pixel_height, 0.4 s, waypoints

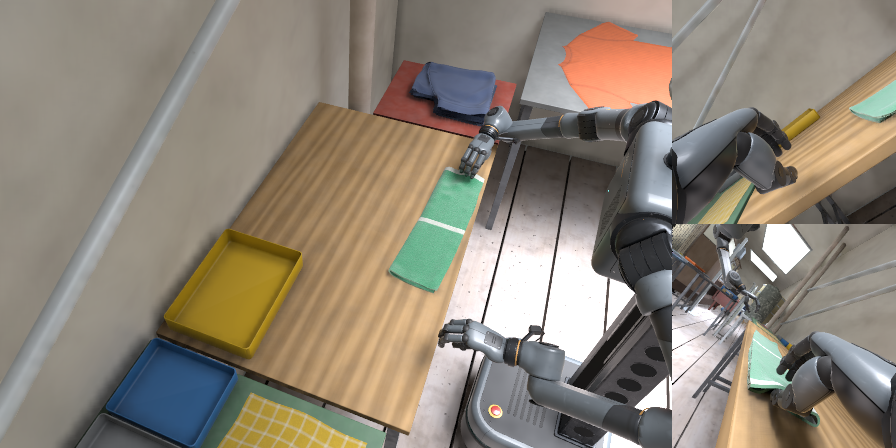R 448 1201 1275, -35 79 -50, -44 -62 -65, 23, tips 17 27 124, 25 67 124, 6 67 125, -14 67 121. L 279 1152 636, -59 76 25, 70 65 -31, 25, tips 17 -26 123, 25 -68 124, 6 -68 124, -14 -67 121. Base. Camera 1234, 0 75 66, 100 0 0

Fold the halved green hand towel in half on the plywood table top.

R476169041500521500501t500500500i500500500m500500500r500500500 L451338082500500500501t500500500i500500500m500500500r500500500
